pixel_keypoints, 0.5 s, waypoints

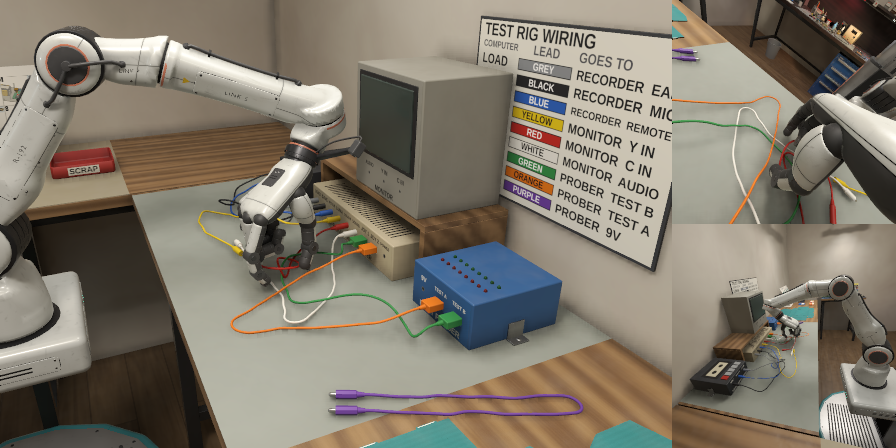R -90 82 1028, 11 94 32, -78 28 -56, 40, tips 19 24 172, 21 110 173, 9 62 105, -14 58 92, -31 55 84. Base. Camera 519, 0 -92 -40

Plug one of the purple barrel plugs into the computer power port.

R439463495464550497434568494t502499500i500501500m500500500r500500502l501500500
